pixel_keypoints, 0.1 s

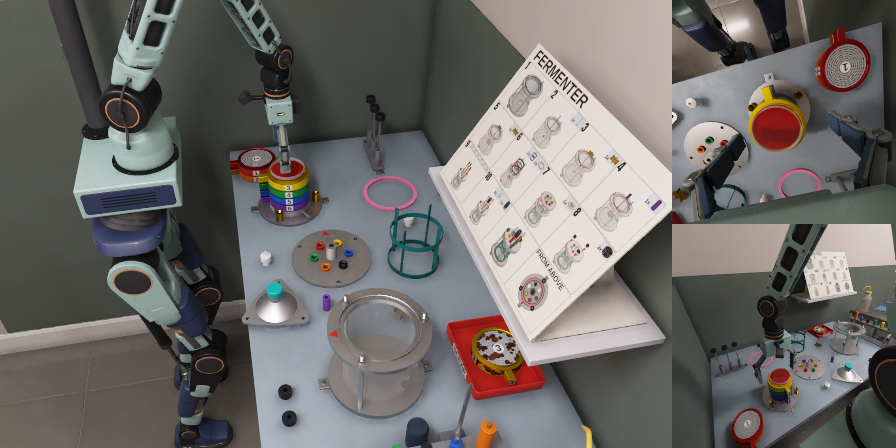R -141 -179 1561, 0 75 67, -19 -65 73, 131. Base. Camera 1065, 0 -75 -67

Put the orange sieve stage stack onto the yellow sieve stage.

R434325517441408518435363513 B500500500
